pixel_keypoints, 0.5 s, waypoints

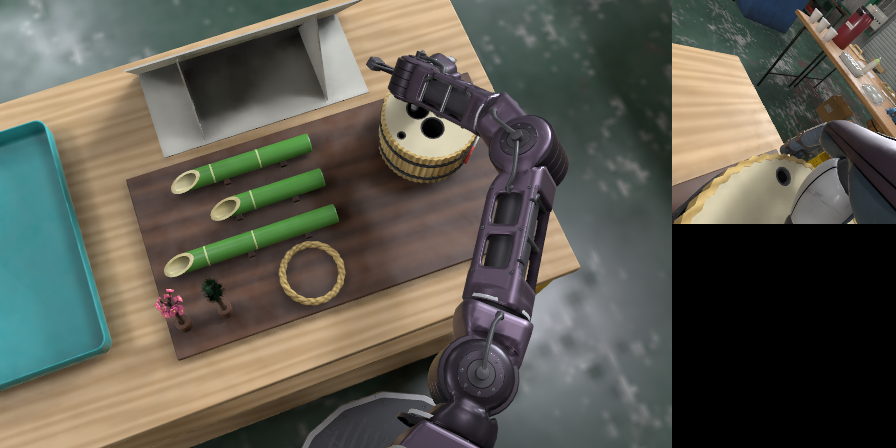R 169 -249 1388, -2 32 95, 64 -73 25, 81, tips 8 -7 103, 22 86 105, 7 88 105, -8 35 47, -18 34 44. Base. Camera 1354, 1 -31 -95

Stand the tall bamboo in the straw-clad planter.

R603223468576308470610251471t504496500i498504499m499502500r500499508l500499504 B500500500
